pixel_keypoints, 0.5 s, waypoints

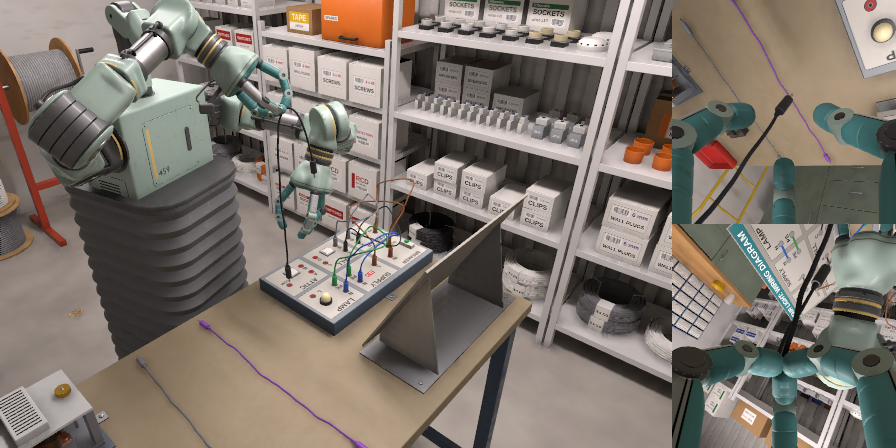R -97 -216 954, 77 58 27, 2 -45 89, 0, tips 0 -9 134, 7 4 134, -6 4 134. L -83 8 1108, -29 94 18, 61 4 79, 50, tips 0 33 146, 28 -16 147, -28 -16 147. Base. Camera 841, -1 -86 -50

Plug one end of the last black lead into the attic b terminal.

R396266499448331499449327499t500507495i491494493m510494493 L477426499473505501450503497t500500500i500500500m500500500 B500500500
